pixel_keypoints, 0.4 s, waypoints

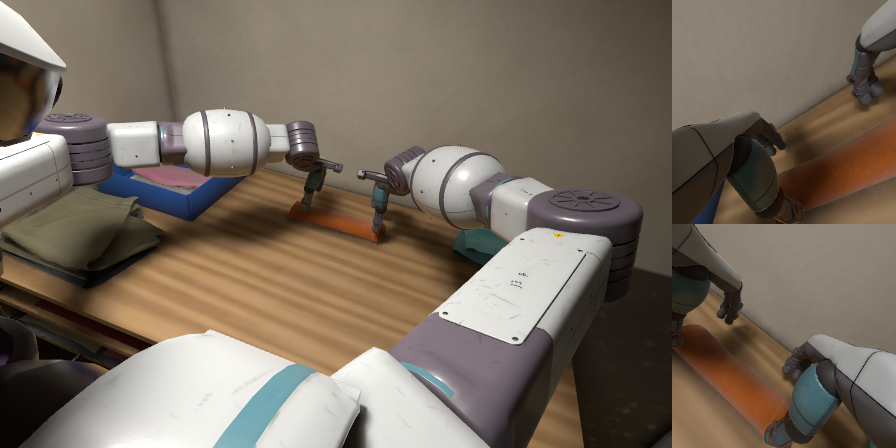R 115 -27 1103, -17 76 63, 12 -61 78, 88, tips 21 4 153, 30 112 155, 6 112 155. L -72 -83 1147, -16 75 64, -22 60 -77, 88, tips 21 -3 153, 30 -112 155, 6 -112 154. Base. Camera 683, 9 -81 -58

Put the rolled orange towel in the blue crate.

R549438495537508502540475494t500501500i500500500m500500500 L478411499468479502478447500t500500500i500500500m500500500 B500500500
